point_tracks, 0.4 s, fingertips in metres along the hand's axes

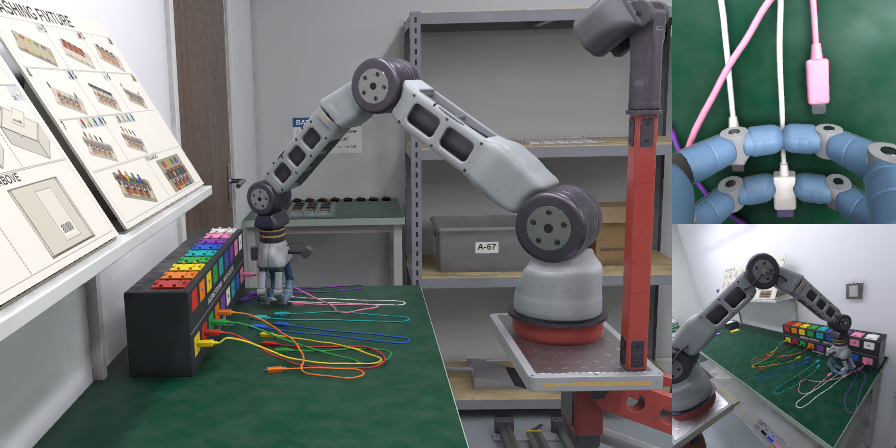R -133 181 1787, 6 97 23, -20 24 -95, 0, tips 19 -7 130, 18 6 131, -18 13 129, -18 -14 130. Base. Camera 476, -2 -99 -17
0: (272.9, 251.6, 1.759)
1: (278.1, 300.7, 1.797)
2: (275.8, 303.6, 1.778)
3 thumb: (0.019, -0.007, 0.130)
4 index: (0.018, 0.006, 0.131)
5 middle: (-0.018, 0.013, 0.129)
6 ring: (-0.018, -0.014, 0.130)
base: (0.000, 0.000, 0.000)

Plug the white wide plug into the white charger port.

0: (272.7, 244.0, 1.749)
1: (277.7, 293.6, 1.786)
2: (275.4, 296.4, 1.767)
3 thumb: (0.019, 0.009, 0.116)
4 index: (0.018, -0.022, 0.106)
5 middle: (-0.018, -0.012, 0.111)
6 ring: (-0.018, 0.012, 0.111)
